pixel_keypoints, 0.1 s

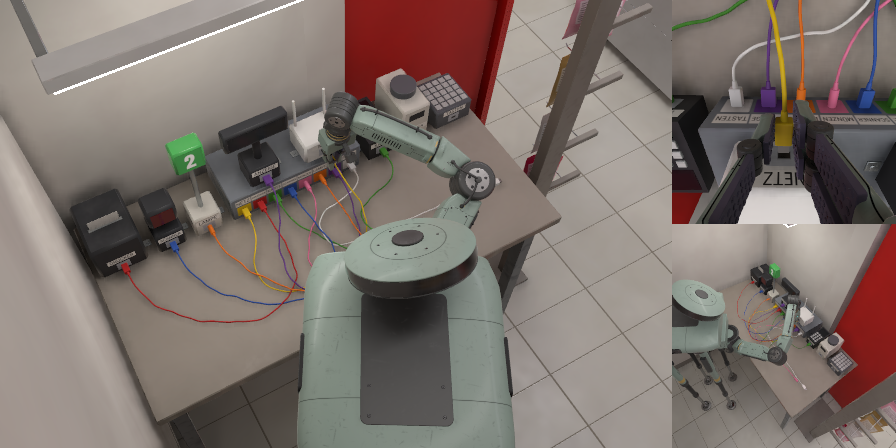R -7 -176 2055, -8 39 92, -87 42 -25, 16. Base. Camera 1771, -1 -54 -84

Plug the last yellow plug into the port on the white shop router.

R497362504497393503491398504 B500500500
